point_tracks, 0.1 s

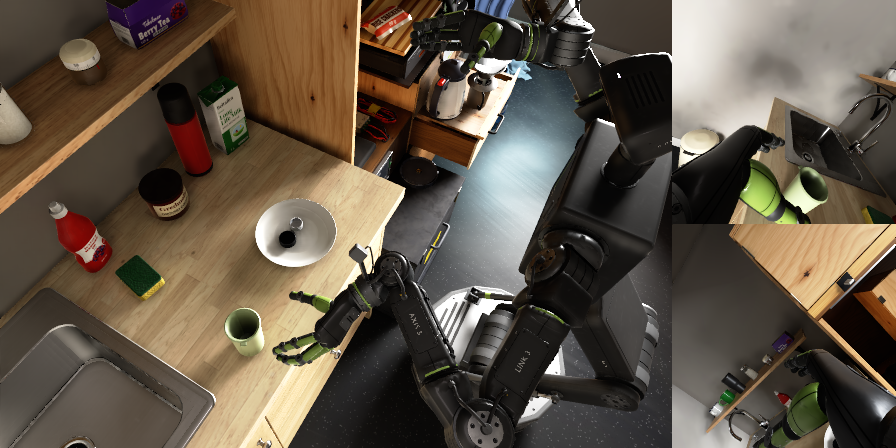R 174 -290 772, -82 50 -29, -58 -70 42, 96, tips 15 -12 123, 21 106 124, 4 106 125, -13 107 122, -28 104 102. L -90 188 882, -89 12 44, 17 -81 56, 96, tips 15 12 123, 21 -101 126, 4 -106 125, -12 -106 122, -28 -104 102. Camera 990, 0 -56 -83
0: (493.8, 18.7, 0.807)
1: (465.7, 66.2, 0.748)
2: (418.1, 27.5, 0.796)
3: (0.015, -0.012, 0.123)
4: (0.021, 0.106, 0.124)
5: (0.004, 0.106, 0.125)
6: (-0.013, 0.107, 0.122)
7: (-0.028, 0.104, 0.102)
10: (344.2, 321.6, 0.829)
11: (293.6, 295.4, 0.915)
12: (279.4, 353.1, 0.850)
13: (0.015, 0.012, 0.123)
14: (0.021, -0.101, 0.126)
15: (0.004, -0.106, 0.125)
16: (-0.012, -0.106, 0.122)
17: (-0.028, -0.104, 0.102)

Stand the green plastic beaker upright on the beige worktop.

0: (493.7, 18.9, 0.807)
1: (465.6, 66.4, 0.748)
2: (418.0, 27.7, 0.796)
10: (347.0, 320.3, 0.822)
11: (295.8, 294.0, 0.908)
12: (281.6, 352.1, 0.843)
13: (0.015, 0.013, 0.124)
14: (0.021, -0.105, 0.124)
16: (-0.012, -0.107, 0.122)
17: (-0.028, -0.105, 0.102)
